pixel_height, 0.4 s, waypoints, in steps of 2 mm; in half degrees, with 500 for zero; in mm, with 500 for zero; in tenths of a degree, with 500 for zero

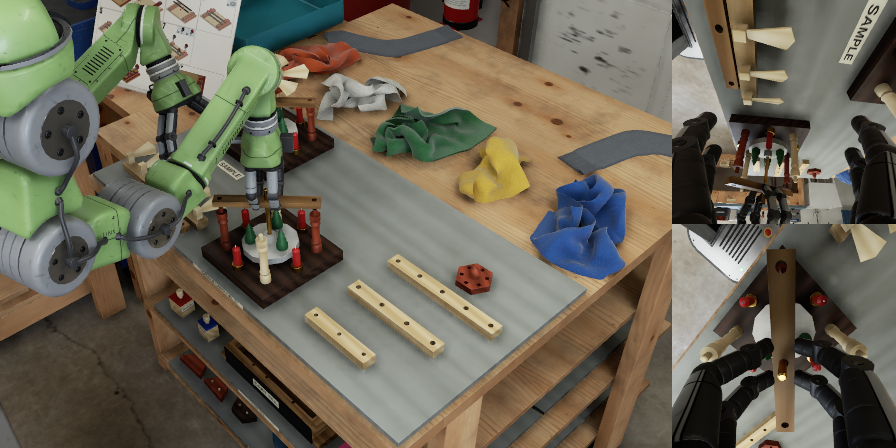R -144 868 1110, 0 100 -1, 5 1 100, 15, tips 19 -16 145, 18 16 145, -18 15 145, -18 -16 146. L -287 878 1290, 37 87 -33, 67 0 74, 126, tips 18 74 147, 18 -74 147, -18 -74 147, -18 74 147. Base. Camera 1885, -2 64 77, 100 2 0

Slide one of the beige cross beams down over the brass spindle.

R266199507501500499486t500524487i500467482m500466481r500535481 L200146504500500500500t500500500r500500500 B500500500
